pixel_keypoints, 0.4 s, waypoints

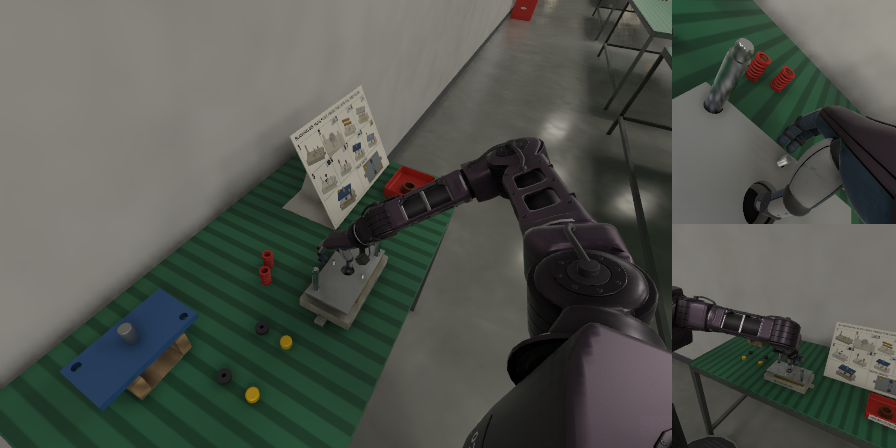R -2 100 820, -4 74 68, -89 -34 31, 53, tips 12 6 104, 19 72 106, 5 72 106, -8 34 54, -18 33 49. Base. Camera 1493, 5 -72 -69

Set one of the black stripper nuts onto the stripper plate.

R500498482509558485488545482t500506501i500496500m500495500r500500501l500500500
